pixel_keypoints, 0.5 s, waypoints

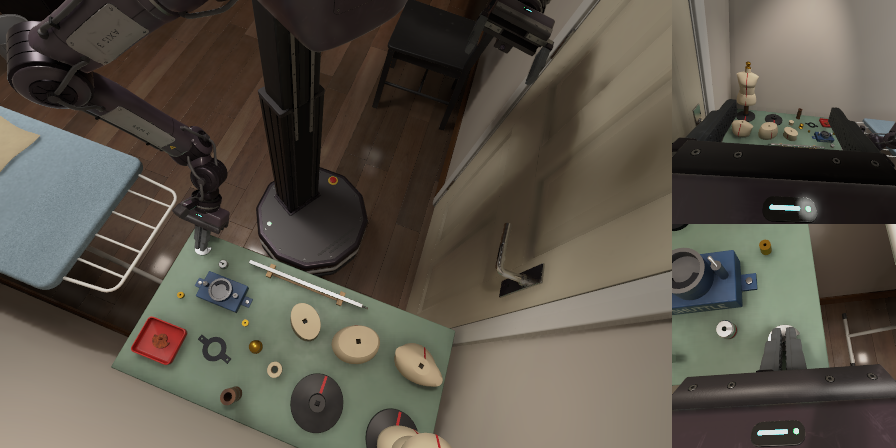R -358 56 884, -29 82 49, -92 -38 8, 4. L 293 -288 587, -45 83 -32, -88 -47 2, 110. Base. Camera 886, 8 -39 -92

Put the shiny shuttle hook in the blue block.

R369468460365528463360525463 L683191500 B500500500
